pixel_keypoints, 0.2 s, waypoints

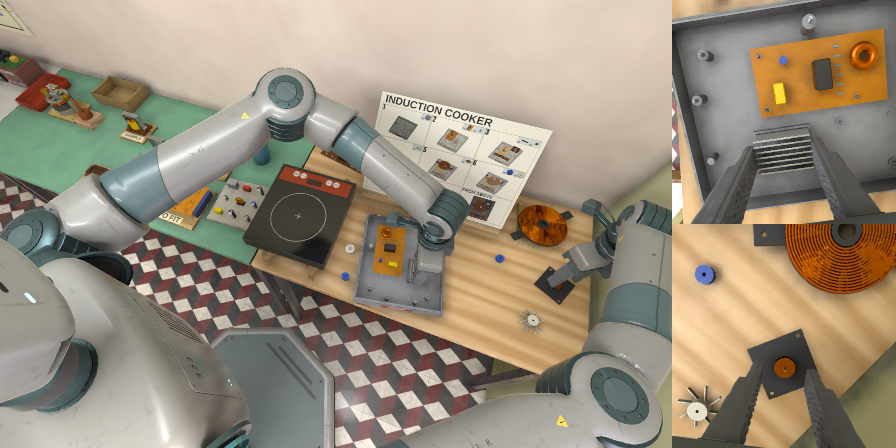R 538 128 799, 4 49 87, 98 -19 7, 44. L 202 107 832, 4 48 88, 18 -86 47, 57. Base. Camera 828, -3 -48 -87

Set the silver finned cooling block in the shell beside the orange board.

R758550500 L590535509581546505580585510 B500500500
